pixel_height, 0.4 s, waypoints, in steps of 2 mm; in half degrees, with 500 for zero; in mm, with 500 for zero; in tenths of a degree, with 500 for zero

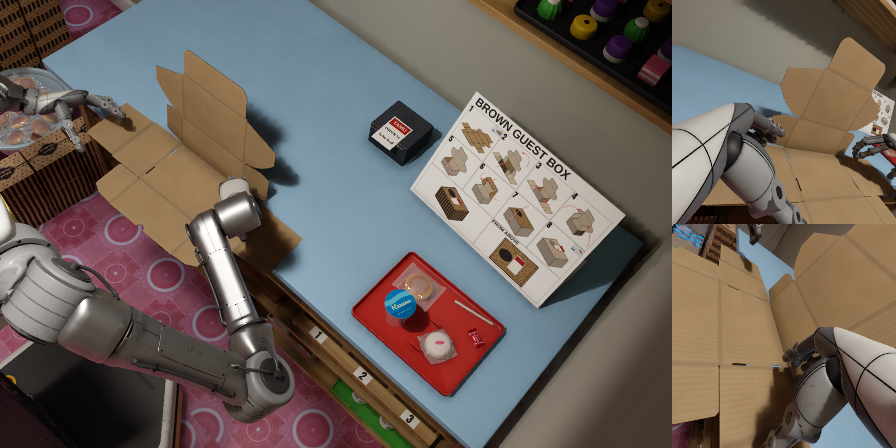R -121 1354 808, 8 99 8, -23 -6 97, 104, tips 9 -10 133, 25 111 135, 7 112 135, -11 113 132. L -447 1306 992, 70 47 -53, -61 3 -79, 104, tips 9 10 133, 25 -112 135, 6 -113 135, -11 -114 131. Base. Camera 2213, 7 86 50, 100 -8 0

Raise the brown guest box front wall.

R230203425500458494500t500500500i500502500m500500500r500500500 L099157438539492488500t500500501i500500500m500501500 B500500500
